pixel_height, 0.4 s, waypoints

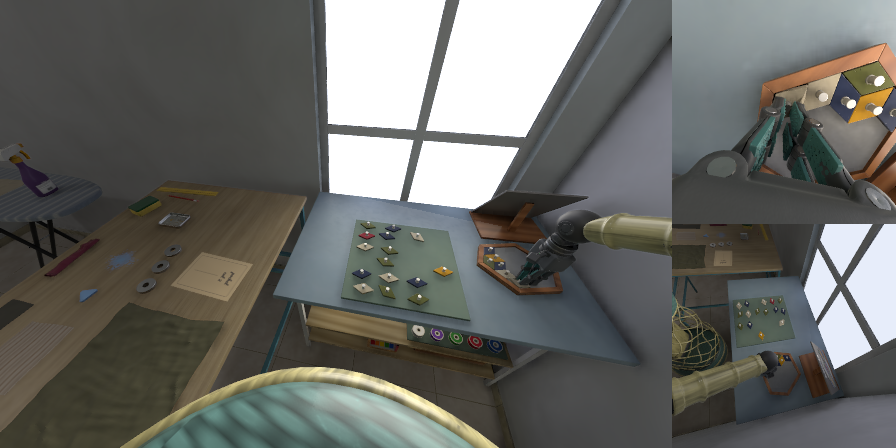R 627 625 433, 0 100 1, 3 -1 100, 10. Camera 670, 0 67 75, 100 0 0

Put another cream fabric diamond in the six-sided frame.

R527278044500500500513
